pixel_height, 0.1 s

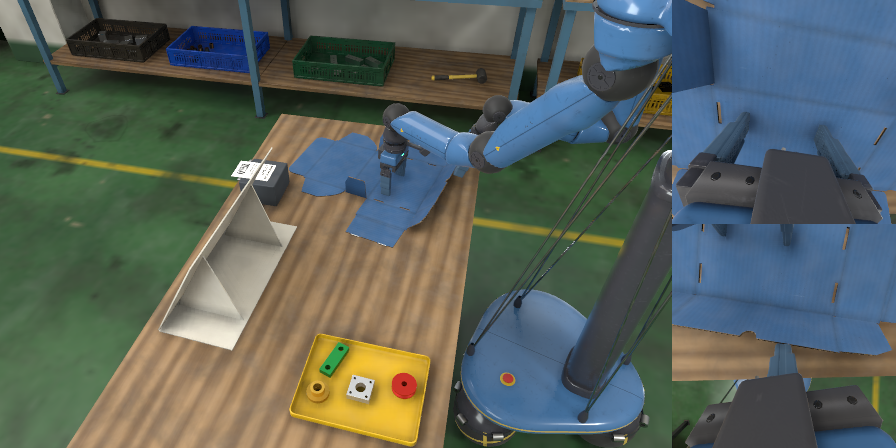R 325 973 1243, -33 94 4, 15 1 99, 0. L 133 1012 1257, -1 100 0, 49 0 87, 94. Base. Camera 1027, -3 69 73, 100 4 0

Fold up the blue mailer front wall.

R453168059489498495500 L393184001499500499501 B500500500
